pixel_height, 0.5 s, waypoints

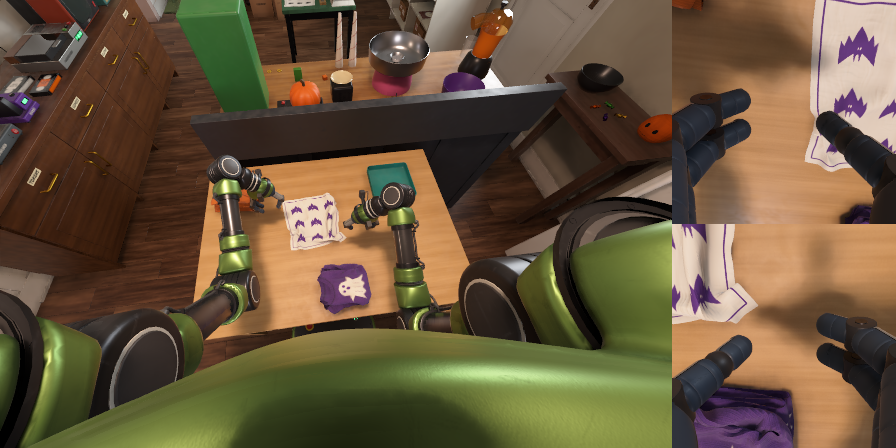R 85 740 354, -7 99 13, 98 4 21, 44, tips 0 -31 145, 12 30 147, -12 30 147. L -252 739 433, 0 100 0, 99 0 16, 45, tips 0 32 146, 12 -31 147, -12 -31 147. Base. Camera 862, 0 90 44, 100 0 0

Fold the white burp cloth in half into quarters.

R342226112500499500498t500501500i500499500m500499500 L286200113500500500498t500500500i500501500m500501500 B499500500
